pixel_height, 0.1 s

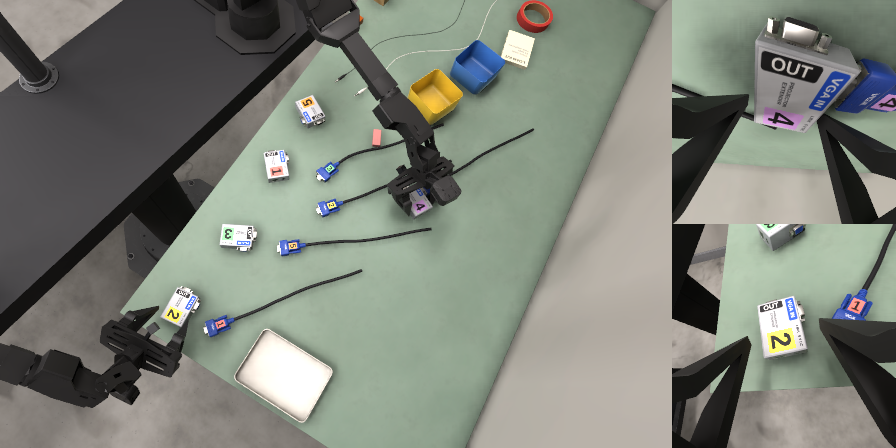R -270 937 119, 30 70 65, 91 -1 -41, 66. L 263 969 388, 21 90 -38, 87 0 49, 66. Camera 992, 6 94 33, 100 -7 0

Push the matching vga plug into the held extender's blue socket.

R171318038500500500500 L420202043500503500500
